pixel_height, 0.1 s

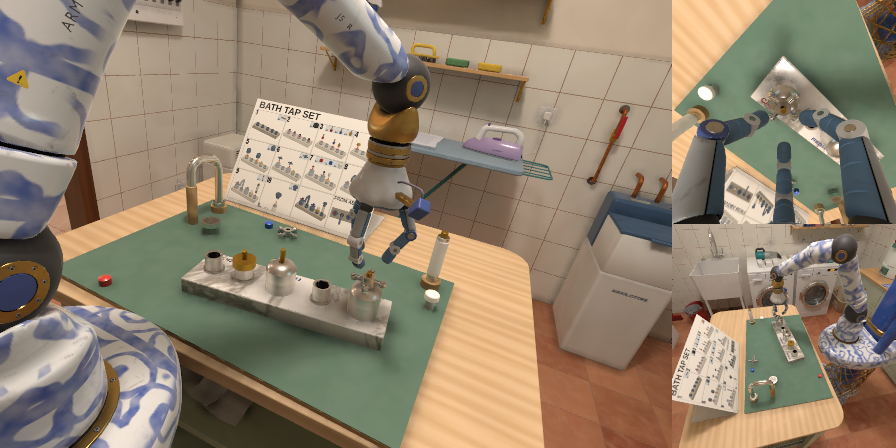R 91 291 508, 0 100 0, -100 0 7, 42, tips 0 -28 147, 25 14 147, -25 15 147. Base. Camera 440, 6 44 90, 99 -13 0

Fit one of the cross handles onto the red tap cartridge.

R371249154500505501501t500500500i500501500m500500500
